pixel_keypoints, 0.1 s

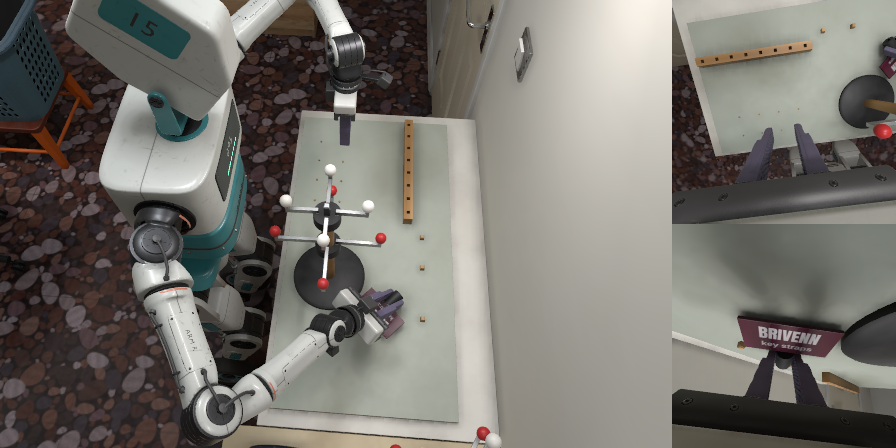R 141 187 1271, 61 -13 78, -64 -67 39, 27. L 23 -223 1265, 0 50 87, -7 87 -50, 36. Base. Camera 1235, 0 -50 -87

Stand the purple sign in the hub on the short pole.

R535633474565618480559609472 L509312500 B500500500
